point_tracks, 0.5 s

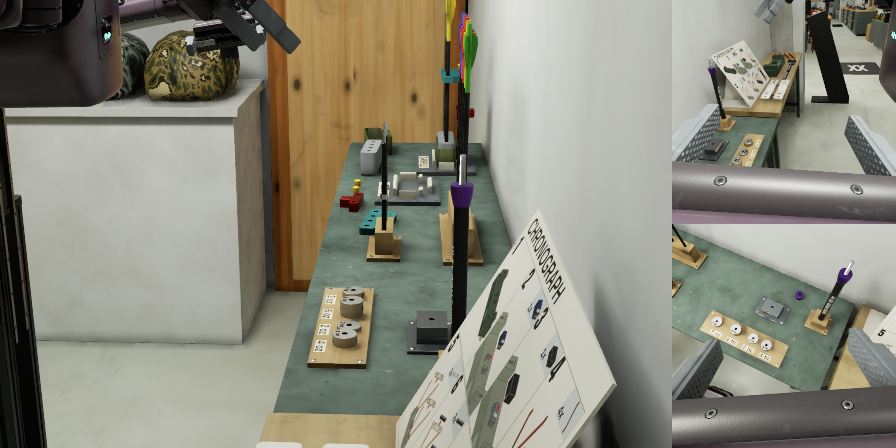R -80 -222 1203, 65 63 43, 42 18 -89, 110. L -188 -309 1702, 10 36 -93, -98 17 -4, 110. Base. Camera 583, -1 -96 -29
0: (198.1, -34.1, 1.151)
1: (250.0, 38.4, 1.261)
2: (288.9, 39.9, 1.145)
10: (225.2, 29.8, 1.814)
11: (187.3, 48.4, 1.700)
12: (262.4, 36.1, 1.705)
base: (0.000, 0.000, 0.000)

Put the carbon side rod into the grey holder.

0: (239.9, -1.8, 1.173)
1: (301.4, 65.5, 1.272)
2: (321.5, 74.1, 1.149)
10: (226.2, 30.0, 1.814)
11: (188.3, 48.6, 1.700)
12: (263.5, 36.3, 1.705)
